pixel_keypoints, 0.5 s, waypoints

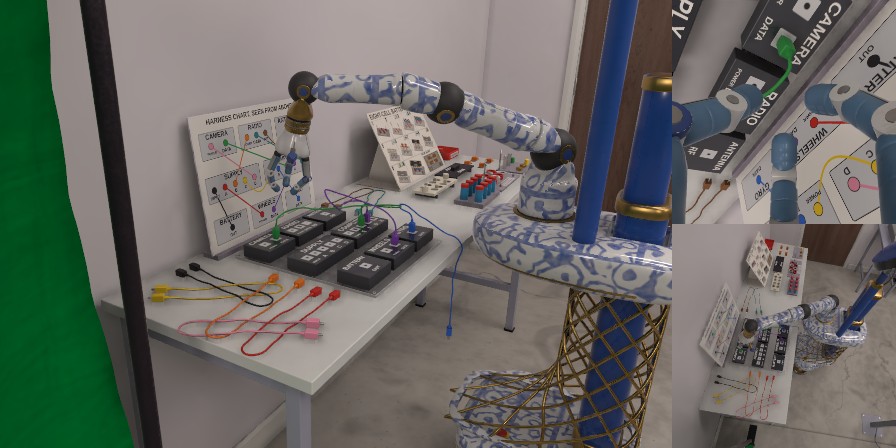R -125 -95 1380, -21 86 47, -85 -40 33, 31, tips 0 -24 147, 20 12 146, -21 12 147. Base. Camera 1375, 0 -94 -34

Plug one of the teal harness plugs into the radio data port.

R495349628492418591480411608t500499500i500500500m500500500 B500500500
